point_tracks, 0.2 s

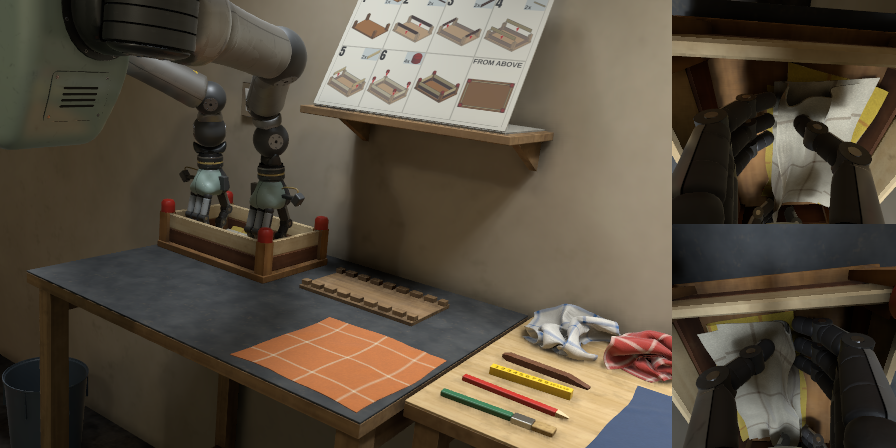R -143 44 1556, -2 97 26, -62 20 -76, 18, tips 0 -19 145, 23 17 146, 0 17 147, -23 17 147. L -294 10 1663, -2 96 27, 62 -20 76, 18, tips 0 19 145, 23 -17 147, 0 -17 147, -23 -17 147. Base. Camera 480, 9 -97 -24
0: (270.3, 190.2, 1.524)
1: (276.7, 241.2, 1.570)
2: (264.8, 244.9, 1.541)
3: (0.000, -0.019, 0.145)
4: (0.023, 0.017, 0.146)
5: (0.000, 0.017, 0.147)
6: (-0.023, 0.017, 0.147)
10: (209.8, 177.6, 1.631)
11: (217.1, 225.6, 1.677)
12: (204.8, 228.8, 1.648)
13: (0.000, 0.019, 0.145)
14: (0.023, -0.017, 0.147)
15: (0.000, -0.017, 0.147)
16: (-0.023, -0.017, 0.147)
base: (0.000, 0.000, 0.000)

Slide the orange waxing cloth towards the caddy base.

0: (268.6, 190.4, 1.521)
1: (273.3, 242.3, 1.562)
2: (261.3, 245.3, 1.533)
4: (0.023, 0.016, 0.146)
5: (0.000, 0.017, 0.146)
6: (-0.023, 0.018, 0.146)
10: (210.1, 176.5, 1.629)
11: (215.3, 225.3, 1.672)
12: (202.9, 227.7, 1.642)
14: (0.023, -0.016, 0.146)
15: (0.000, -0.017, 0.146)
